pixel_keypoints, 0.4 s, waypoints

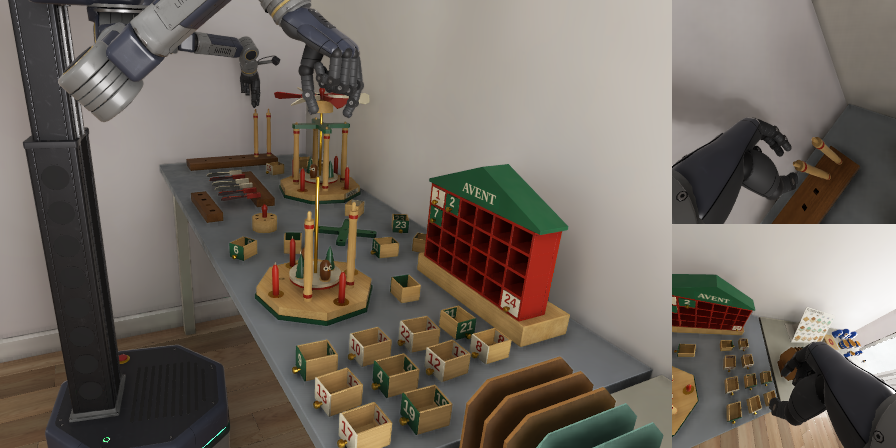R -8 -175 781, -4 93 37, 96 13 -24, 22, tips 15 21 124, 15 73 126, 7 43 74, -10 40 66, -21 39 59. L -319 -475 2065, -4 93 36, 8 37 -93, 33, tips 15 -23 124, 24 -70 126, 6 -70 125, -10 -40 66, -21 -39 59. Base. Camera 568, 4 -93 -37

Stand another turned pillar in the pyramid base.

R497195500481322499505325500t500500500i501500499m500500500r500500500l500500500 L418279504419327507419325501t501493499i500504499m500503499r500500499l500500500 B500500500
